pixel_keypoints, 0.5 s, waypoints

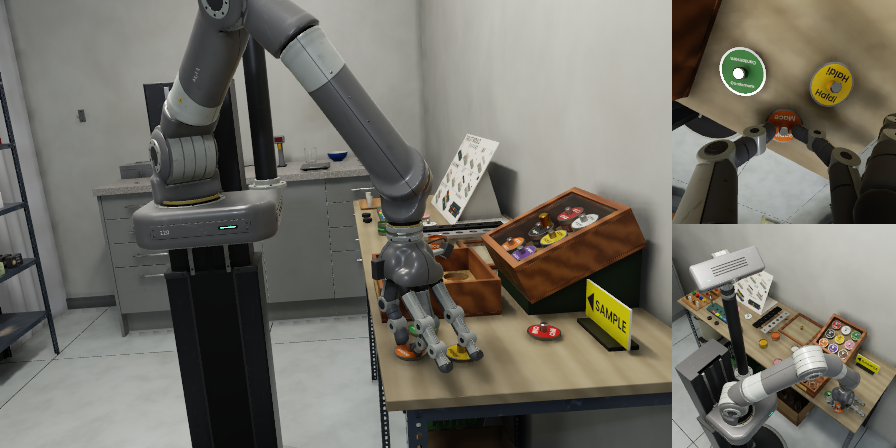R 126 194 917, 8 97 23, 50 16 -85, 20, tips 0 -23 176, 30 125 157, 0 21 178, -30 124 157. Base. Camera 439, -8 -97 -23

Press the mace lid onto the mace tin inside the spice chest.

R569568500567664495578673505t500505500i500499500m500495500r500500501 B500500500
